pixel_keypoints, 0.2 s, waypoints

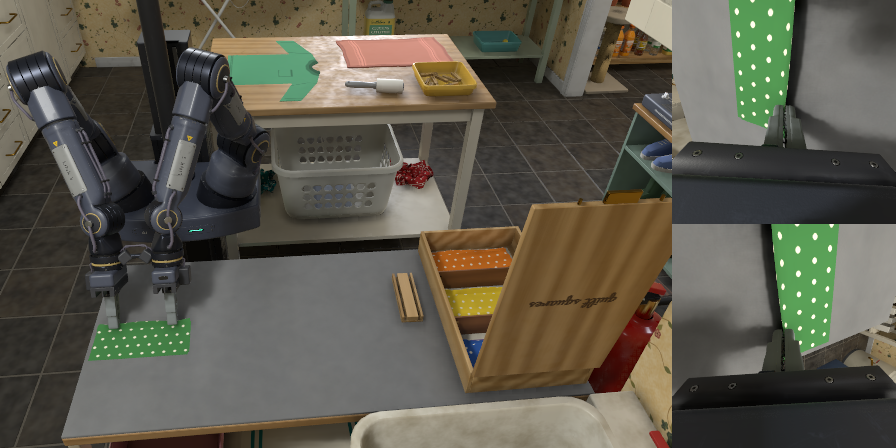R -478 211 1214, 3 98 19, 11 18 -98, 2. L -355 205 1227, 3 98 19, -10 -18 98, 2. Base. Camera 946, 2 -78 -62

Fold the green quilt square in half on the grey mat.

R272565494281641503275652485 L331560494338635504334646484 B500500500
